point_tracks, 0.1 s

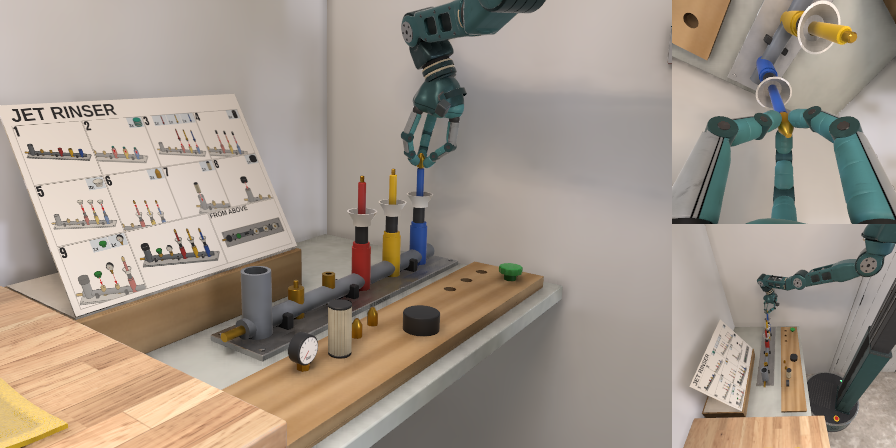R 166 -126 1227, -22 90 38, -80 -39 46, 10, tips 0 -12 151, 12 7 151, -12 7 151. Base. Camera 382, 0 -97 -25
0: (438.7, 97.1, 1.181)
1: (428.1, 160.4, 1.220)
2: (414.7, 155.1, 1.234)
3: (0.000, -0.012, 0.151)
4: (0.012, 0.007, 0.151)
5: (-0.012, 0.007, 0.151)
base: (0.000, 0.000, 0.000)

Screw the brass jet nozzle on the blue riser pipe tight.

0: (432.7, 96.9, 1.171)
1: (423.7, 159.3, 1.219)
2: (418.2, 155.3, 1.235)
3: (0.000, 0.006, 0.141)
4: (-0.011, -0.006, 0.135)
5: (0.010, -0.006, 0.135)
